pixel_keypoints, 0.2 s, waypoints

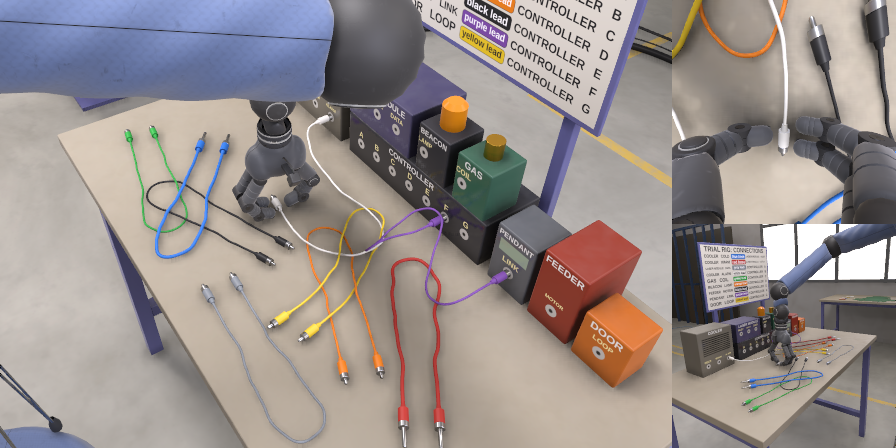R -111 -34 1268, -3 65 76, -90 30 -30, 25, tips 0 -25 159, 15 23 160, -15 23 160. Base. Camera 874, 0 -71 -70

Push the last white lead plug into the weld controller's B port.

R439405500449468499434476501t500507500i500495500m500495500 B500500500
